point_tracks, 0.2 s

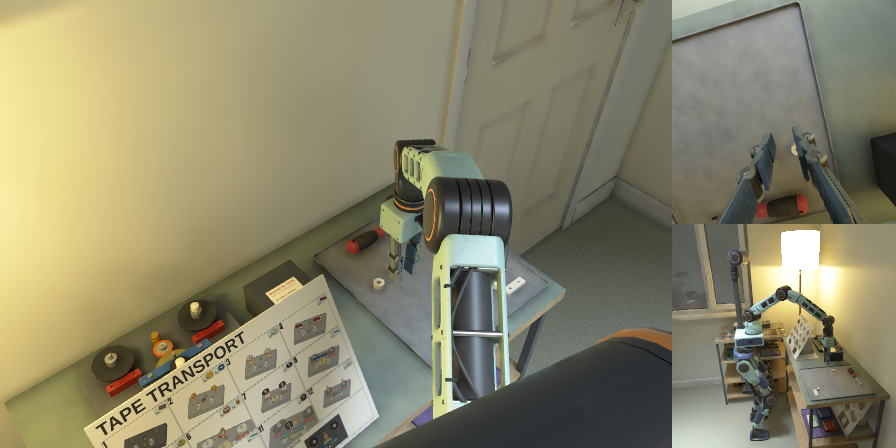R 135 89 1282, 0 72 70, -78 44 -45, 26. Base. Camera 1056, 0 -72 -70
0: (407.0, 224.6, 1.198)
1: (410.4, 261.7, 1.292)
2: (393.8, 272.5, 1.271)
base: (0.000, 0.000, 0.000)

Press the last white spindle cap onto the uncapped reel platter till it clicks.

0: (434.0, 225.2, 1.209)
1: (435.7, 261.8, 1.303)
2: (419.6, 272.6, 1.283)
